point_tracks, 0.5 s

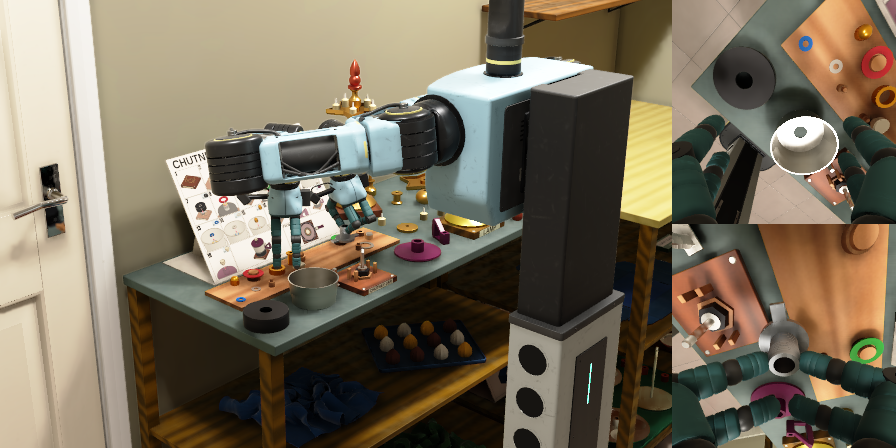R 39 16 2177, 17 88 45, -48 -33 82, 18, tips 19 -17 108, 19 17 109, -19 11 105, -19 -11 105. L -98 51 1966, 0 93 37, -7 -36 93, 101, tips 18 59 131, 19 -59 131, -19 -59 131, -19 59 131. Base. Camera 887, -1 -93 -36
0: (343.7, 180.5, 2.123)
1: (357.2, 233.1, 2.161)
2: (348.6, 227.3, 2.192)
3: (0.019, -0.017, 0.108)
4: (0.019, 0.017, 0.109)
5: (-0.019, 0.011, 0.105)
6: (-0.019, -0.011, 0.105)
10: (283.6, 191.0, 1.922)
11: (284.3, 237.2, 2.022)
12: (285.8, 261.2, 1.909)
13: (0.018, 0.059, 0.131)
14: (0.019, -0.059, 0.131)
15: (-0.019, -0.059, 0.131)
16: (-0.019, 0.059, 0.131)
base: (0.000, 0.000, 0.000)

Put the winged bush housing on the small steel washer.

0: (360.3, 186.1, 2.054)
1: (372.4, 238.7, 2.101)
2: (365.9, 235.4, 2.118)
3: (0.019, -0.012, 0.106)
4: (0.019, 0.009, 0.105)
5: (-0.019, 0.012, 0.105)
10: (283.6, 191.0, 1.922)
11: (284.2, 237.1, 2.022)
12: (285.8, 261.3, 1.909)
